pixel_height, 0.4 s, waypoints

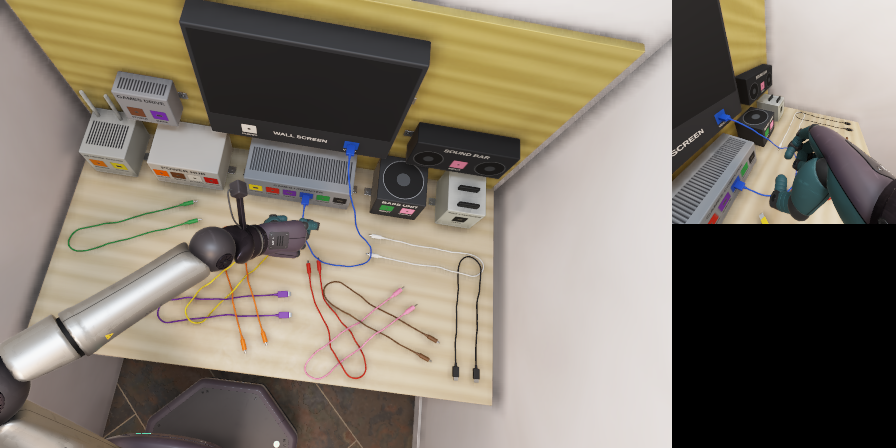R 6 898 308, 11 83 54, 99 -5 -12, 13, tips 17 27 107, 18 67 107, 6 44 74, -10 40 66, -22 39 60. Base. Camera 1158, 10 94 32, 99 -11 0

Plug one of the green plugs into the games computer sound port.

R292219260500500500499t500500500i500499500m500500499r500500499l500500500 B502579500
